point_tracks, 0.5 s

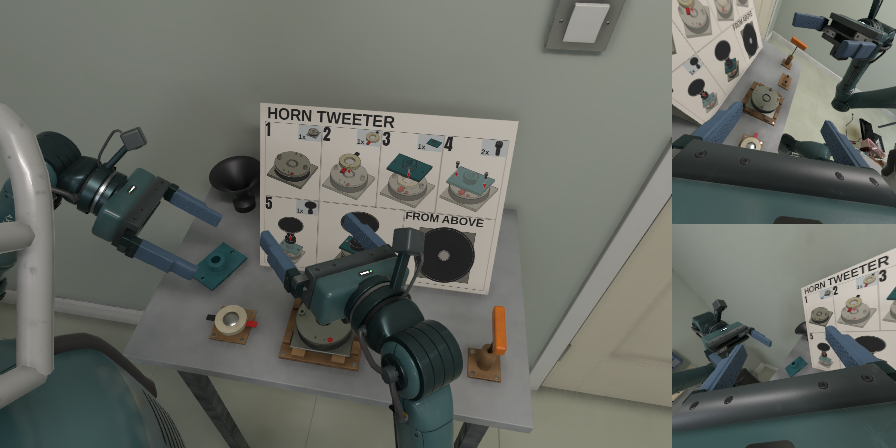R -29 11 576, -53 -57 63, 83 -18 53, 110. L -184 24 633, 83 48 27, -5 55 -83, 110. Base. Camera 709, -5 -67 -74
0: (367.0, 296.6, 0.500)
1: (263.7, 242.9, 0.541)
2: (353.8, 222.6, 0.610)
10: (114.6, 196.8, 0.601)
11: (184.1, 271.2, 0.579)
12: (212.3, 214.9, 0.687)
base: (0.000, 0.000, 0.000)

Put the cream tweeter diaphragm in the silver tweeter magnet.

0: (367.1, 296.5, 0.500)
1: (263.7, 242.9, 0.541)
2: (353.9, 222.5, 0.610)
10: (155.9, 231.0, 0.609)
11: (223.7, 310.2, 0.612)
12: (229.6, 251.8, 0.720)
